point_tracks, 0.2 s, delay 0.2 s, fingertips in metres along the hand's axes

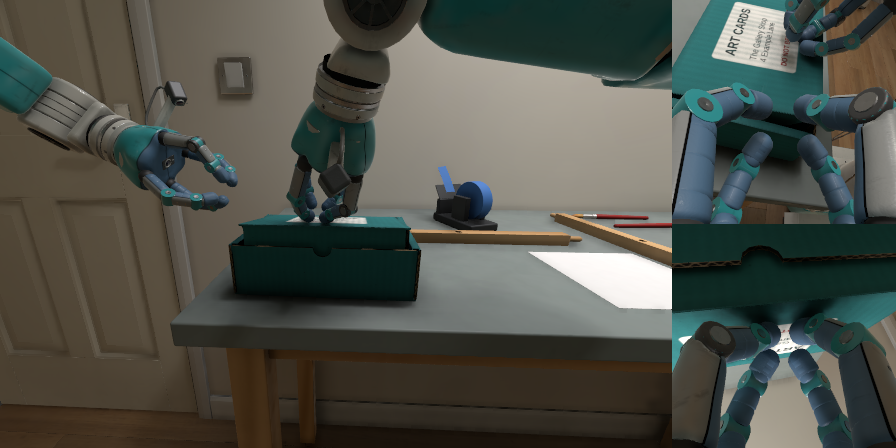R -21 -19 343, -22 69 69, -65 -63 42, 12, tips 0 -12 123, 14 0 124, 0 14 123, -14 0 123. L -146 -46 359, 91 42 1, 32 -67 -67, 24, tips 0 17 120, 19 0 120, 0 -20 121, -22 0 120. Base. Head 0 16. Camera 979, 0 -96 -28
0: (341.7, 113.1, 0.260)
1: (326.6, 215.5, 0.336)
2: (310.0, 199.2, 0.350)
3 thumb: (0.000, -0.012, 0.123)
4 index: (0.014, 0.000, 0.124)
5 middle: (0.000, 0.014, 0.123)
6 ring: (-0.014, 0.000, 0.123)
10: (134.4, 147.5, 0.358)
11: (221.3, 173.5, 0.344)
12: (219.7, 199.6, 0.374)
13 thumb: (0.000, 0.017, 0.120)
14 index: (0.019, 0.000, 0.120)
15 middle: (0.000, -0.020, 0.121)
16 ring: (-0.022, 0.000, 0.120)
base: (0.000, 0.000, 0.000)
head: (-0.001, 0.280)

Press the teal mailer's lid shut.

0: (341.8, 136.2, 0.260)
1: (328.5, 235.1, 0.335)
2: (308.6, 214.7, 0.351)
3 thumb: (0.000, -0.018, 0.125)
10: (98.7, 112.5, 0.338)
11: (188.8, 125.9, 0.314)
12: (190.5, 179.5, 0.365)
13 thumb: (0.000, 0.034, 0.123)
14 index: (0.034, 0.000, 0.123)
15 middle: (0.000, -0.034, 0.123)
16 ring: (-0.037, 0.000, 0.123)
